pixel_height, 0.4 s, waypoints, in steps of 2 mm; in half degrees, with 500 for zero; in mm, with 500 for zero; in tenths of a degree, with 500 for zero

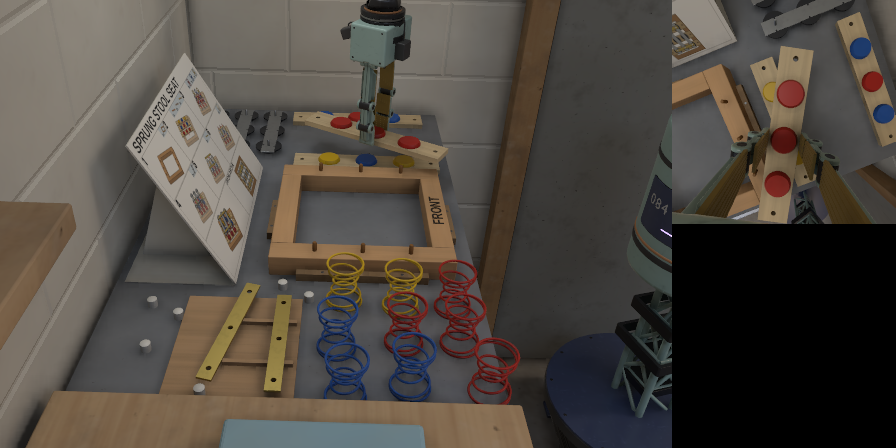R 100 625 1341, -1 100 1, 51 -1 86, 57. Base. Camera 1575, 1 55 84, 100 -2 0

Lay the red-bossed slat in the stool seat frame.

R387141484499552500491 B500500500
